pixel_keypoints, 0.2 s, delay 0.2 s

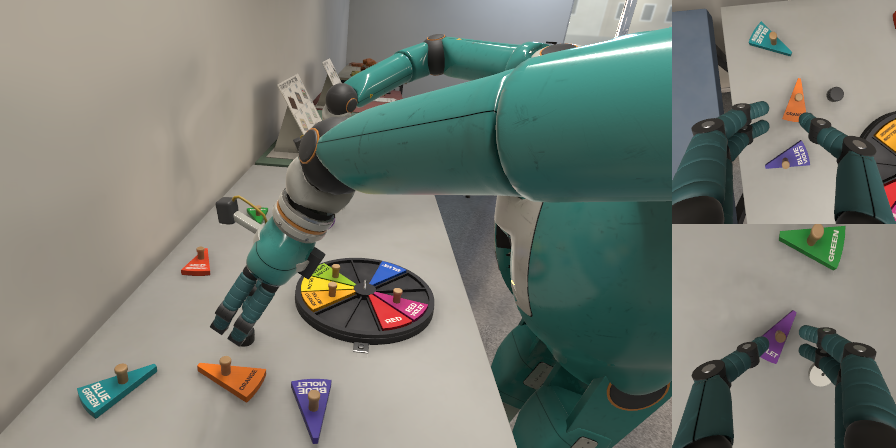R -54 -80 1091, -29 84 46, -36 -54 77, 32, tips 0 -25 146, 12 24 147, -12 24 147. L -112 109 523, -49 74 47, 27 -39 88, 32, tips 0 25 146, 12 -24 147, -12 -24 147. Base. Camera 460, 5 -91 -41

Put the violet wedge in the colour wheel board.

R490387501481460504474447499t500500500i500499500m500501499 L449527499416616503395656495t500501500i500501500m500500500 B500500500
